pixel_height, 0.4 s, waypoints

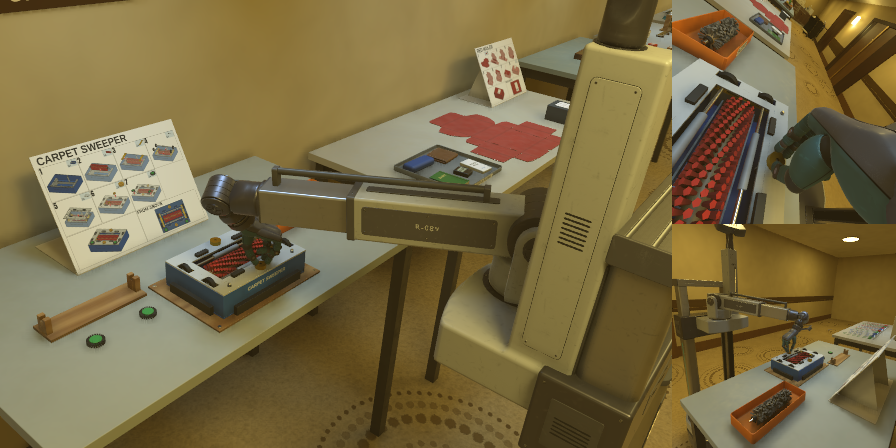R -116 821 1320, -1 100 2, 83 0 56, 12, tips 15 34 121, 23 61 123, 6 61 123, -9 31 76, -18 32 68. Base. Camera 912, 4 48 88, 100 -8 0

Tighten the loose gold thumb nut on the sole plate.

R260260085499500500520t501489500i501510500m500510500r500501502l500501502 B500500500
